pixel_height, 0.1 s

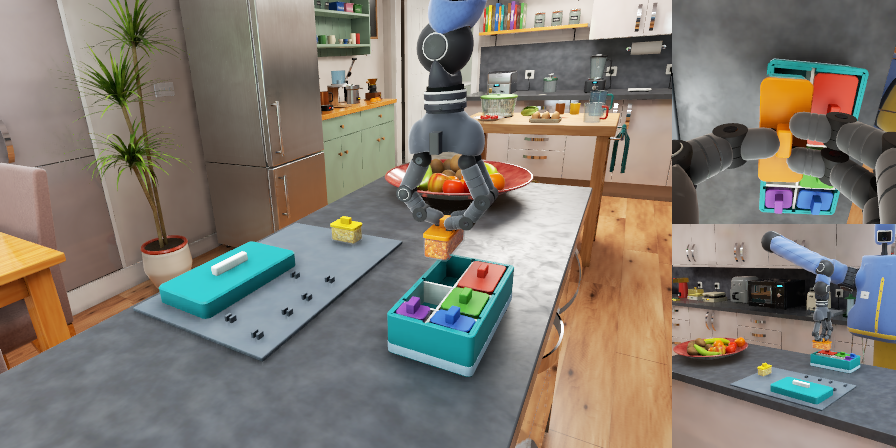R 159 251 656, 3 100 -1, 86 -3 -52, 6, tips 0 -15 157, 15 13 159, -15 13 159. Base. Camera 387, -2 34 94, 100 6 0

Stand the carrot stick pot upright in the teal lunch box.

R449233123499503499494t500513493i500488494m500488493 B500500500
